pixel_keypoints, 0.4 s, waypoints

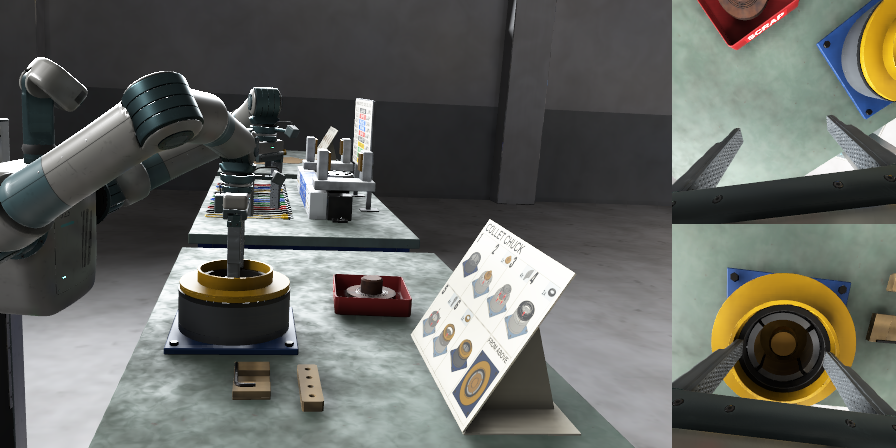R -209 95 1421, -5 98 19, 7 20 -98, 122. L -185 -42 1699, -5 98 19, -38 16 -91, 128. Base. Camera 520, 5 -98 -20

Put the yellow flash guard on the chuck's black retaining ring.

R401484499402556501397583497 L427402500 B500500500
